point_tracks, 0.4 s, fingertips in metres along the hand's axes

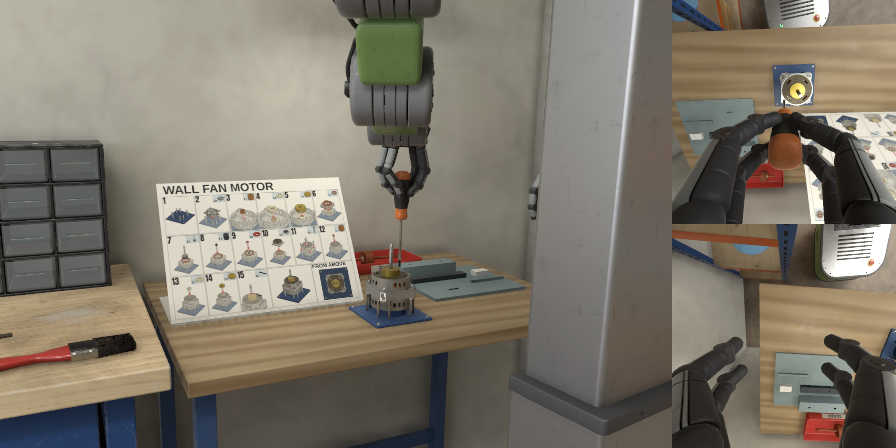R 490 -25 1318, -1 98 18, -87 8 -49, 90, tips 18 -53 146, 18 53 147, -18 53 147, -18 -53 147. L 138 -72 1247, -1 98 18, -94 5 -35, 7, tips 19 12 146, 18 -11 146, -18 -10 146, -18 12 146. Base. Camera 423, 1 -98 -19
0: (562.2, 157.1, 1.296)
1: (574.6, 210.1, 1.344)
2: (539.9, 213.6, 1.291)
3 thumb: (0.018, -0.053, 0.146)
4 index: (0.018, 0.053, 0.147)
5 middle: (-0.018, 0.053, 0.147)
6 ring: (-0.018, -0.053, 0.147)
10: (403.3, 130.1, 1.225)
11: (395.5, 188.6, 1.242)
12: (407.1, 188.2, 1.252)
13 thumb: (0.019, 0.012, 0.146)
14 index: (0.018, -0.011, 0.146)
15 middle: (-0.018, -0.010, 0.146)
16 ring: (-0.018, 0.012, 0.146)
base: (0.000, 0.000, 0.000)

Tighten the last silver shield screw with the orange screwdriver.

0: (562.3, 157.1, 1.295)
1: (574.8, 210.1, 1.344)
2: (539.8, 213.6, 1.290)
3 thumb: (0.019, -0.053, 0.146)
5 middle: (-0.018, 0.054, 0.147)
6 ring: (-0.018, -0.054, 0.147)
10: (400.2, 132.7, 1.235)
11: (397.4, 191.0, 1.248)
12: (399.5, 189.8, 1.267)
13 thumb: (0.017, 0.002, 0.141)
14 index: (0.023, 0.007, 0.138)
15 middle: (-0.013, 0.006, 0.138)
16 ring: (-0.013, -0.009, 0.136)
